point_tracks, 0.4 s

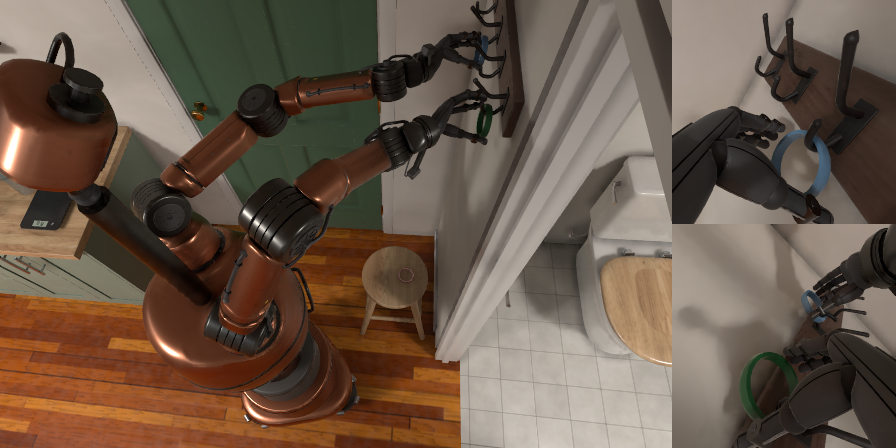R 295 -209 902, 99 11 0, 10 -89 45, 81, tips 13 -11 103, 18 89 104, 3 90 105, -11 87 103. L 314 -386 993, 99 11 -3, -11 88 -46, 81, tips 13 11 103, 18 -88 105, 3 -89 105, -10 -87 102. Camera 2317, -10 -47 -88
0: (421.4, 113.8, 0.903)
1: (481.7, 139.9, 0.880)
2: (479.1, 101.0, 0.925)
3: (0.013, -0.011, 0.103)
4: (0.018, 0.089, 0.104)
5: (0.003, 0.090, 0.105)
6: (-0.011, 0.087, 0.103)
10: (422.2, 44.5, 0.996)
11: (476.7, 66.2, 0.970)
12: (475.1, 34.4, 1.016)
13: (0.013, 0.011, 0.103)
14: (0.018, -0.088, 0.105)
15: (0.003, -0.089, 0.105)
16: (-0.010, -0.087, 0.102)

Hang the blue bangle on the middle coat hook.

0: (407.7, 112.4, 0.903)
1: (467.6, 138.4, 0.880)
2: (465.7, 99.7, 0.925)
6: (-0.011, 0.090, 0.102)
10: (410.1, 42.5, 0.995)
11: (464.4, 64.1, 0.969)
12: (463.4, 32.4, 1.015)
14: (0.018, -0.089, 0.104)
15: (0.003, -0.090, 0.105)
16: (-0.010, -0.090, 0.102)
